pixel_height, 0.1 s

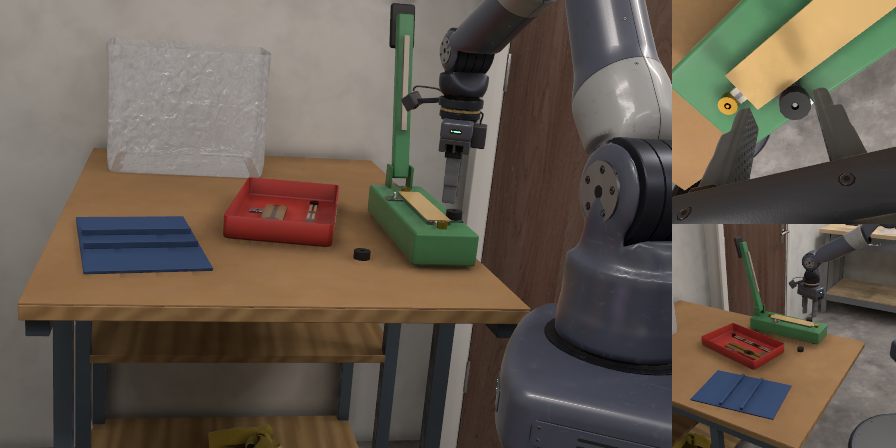R 210 295 1333, 0 100 1, 20 -1 98, 45. Base. Camera 402, 2 26 96, 100 -8 0

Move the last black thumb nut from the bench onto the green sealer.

R434189110499452500500 B500500500
